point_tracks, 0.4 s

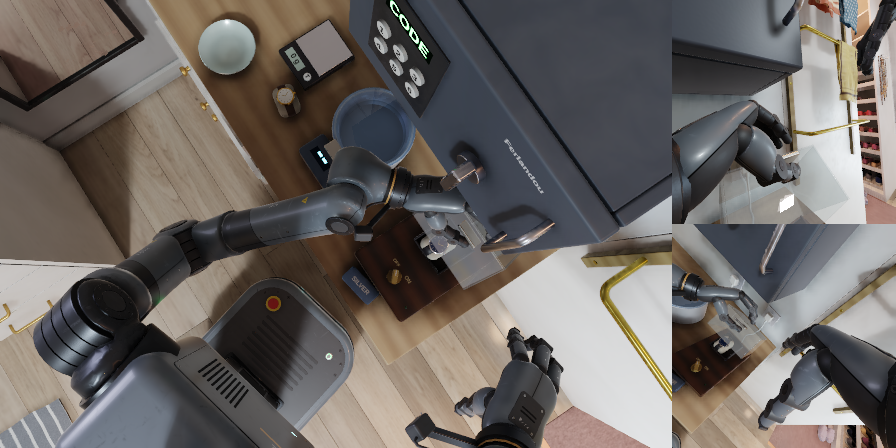R 204 195 683, 0 10 100, 68 -73 7, 96, tips 17 -13 122, 29 106 123, 6 107 125, -18 107 121. L 226 16 829, 66 57 49, -73 31 61, 32, tips 18 -17 124, 25 -64 124, 6 -66 124, -14 -64 121. Camera 1906, 0 -10 -100
0: (525.6, 394.2, 0.563)
1: (462.4, 407.0, 0.679)
2: (521.4, 340.2, 0.687)
3: (0.017, -0.013, 0.122)
4: (0.029, 0.106, 0.123)
5: (0.006, 0.107, 0.125)
6: (-0.018, 0.107, 0.121)
10: (435.4, 187.3, 0.770)
11: (463.7, 238.2, 0.845)
12: (493.0, 228.4, 0.813)
13: (0.018, -0.017, 0.124)
14: (0.025, -0.064, 0.124)
15: (0.006, -0.066, 0.124)
16: (-0.014, -0.064, 0.121)

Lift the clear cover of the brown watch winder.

0: (525.8, 394.1, 0.563)
1: (462.6, 406.9, 0.678)
2: (521.5, 340.1, 0.687)
10: (465.5, 169.8, 0.763)
11: (497.3, 218.2, 0.835)
12: (517.4, 209.0, 0.816)
13: (0.018, -0.027, 0.122)
14: (0.024, -0.057, 0.123)
15: (0.006, -0.059, 0.123)
16: (-0.014, -0.063, 0.121)
